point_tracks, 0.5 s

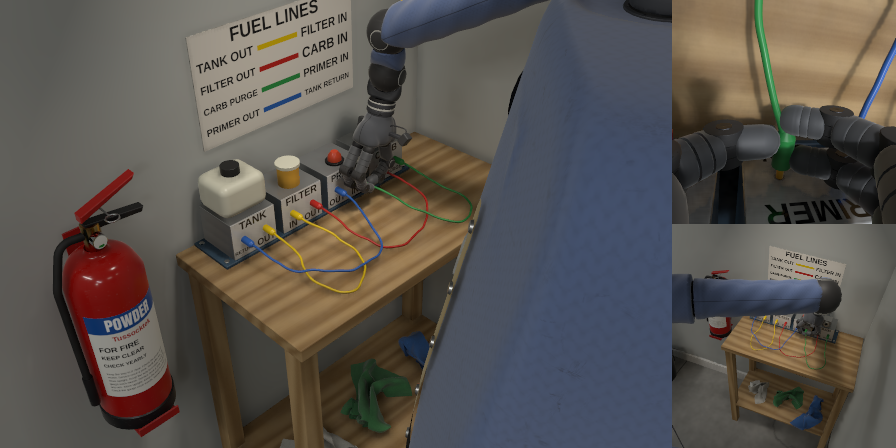R 67 -83 1638, -15 88 45, -66 25 -71, 2, tips 0 -14 157, 15 6 162, -15 15 161. Base. Camera 919, -4 -82 -57
0: (374.2, 136.3, 1.584)
1: (367.9, 185.1, 1.646)
2: (361.7, 187.3, 1.630)
3: (0.000, -0.014, 0.157)
4: (0.015, 0.006, 0.162)
5: (-0.015, 0.015, 0.161)
base: (0.000, 0.000, 0.000)

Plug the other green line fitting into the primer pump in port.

0: (372.9, 135.9, 1.585)
1: (366.3, 184.7, 1.646)
2: (360.7, 186.7, 1.632)
3: (0.000, 0.002, 0.147)
4: (0.015, -0.010, 0.151)
5: (-0.015, -0.002, 0.152)
